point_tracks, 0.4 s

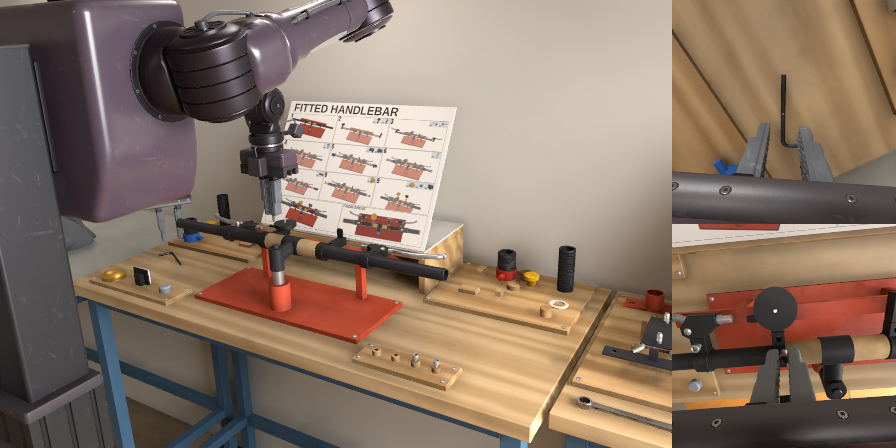R -128 -31 1280, 6 95 32, 83 13 -54, 8. L -397 26 1532, 8 97 24, -93 16 -34, 27. Base. Camera 545, -5 -95 -32
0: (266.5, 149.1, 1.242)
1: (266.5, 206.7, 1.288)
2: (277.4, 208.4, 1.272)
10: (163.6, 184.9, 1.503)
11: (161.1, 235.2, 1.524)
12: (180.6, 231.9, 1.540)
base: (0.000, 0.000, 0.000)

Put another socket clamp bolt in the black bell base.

0: (265.9, 159.5, 1.254)
1: (267.4, 216.4, 1.298)
2: (275.2, 217.7, 1.287)
10: (163.9, 184.8, 1.503)
11: (161.4, 235.1, 1.524)
12: (180.9, 231.9, 1.540)
